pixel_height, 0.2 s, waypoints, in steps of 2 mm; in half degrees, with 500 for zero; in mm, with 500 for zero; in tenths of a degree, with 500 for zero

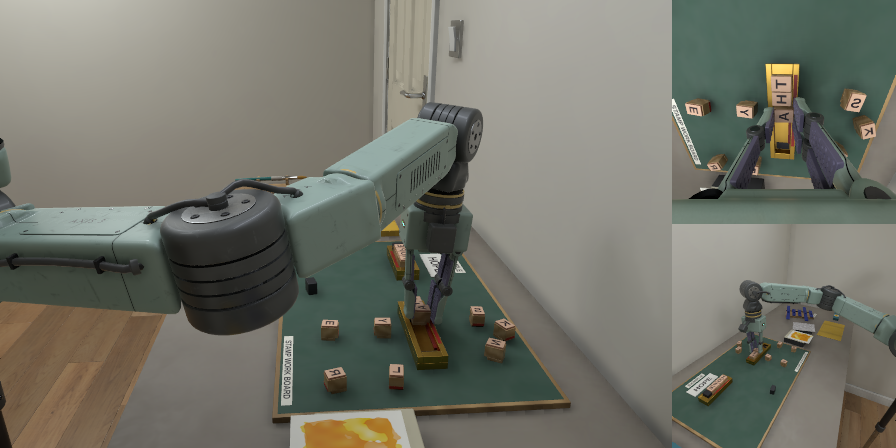R 119 372 674, -9 100 0, 99 9 7, 23. Base. Camera 1226, 0 35 94, 100 1 0

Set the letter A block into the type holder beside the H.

R419305427500500499477 B500500500
